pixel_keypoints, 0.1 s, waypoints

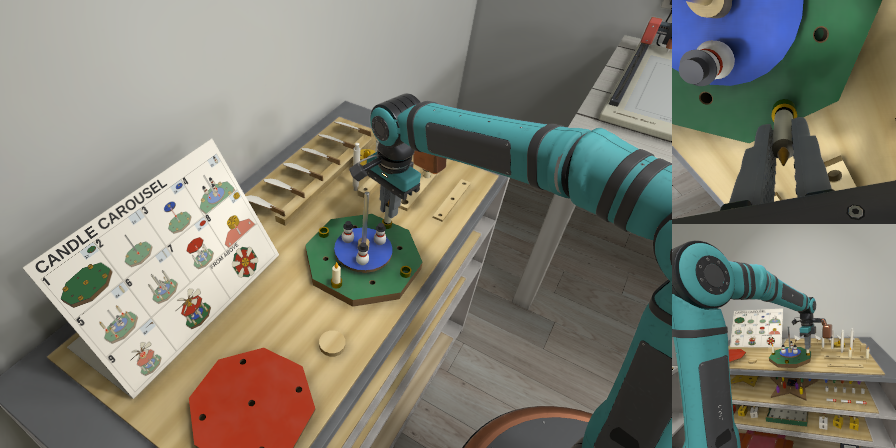R 116 -33 1113, 0 72 70, -66 -53 54, 14. Base. Camera 834, 0 -72 -70

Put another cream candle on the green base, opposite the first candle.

R556411501555480505548473498 B499499500
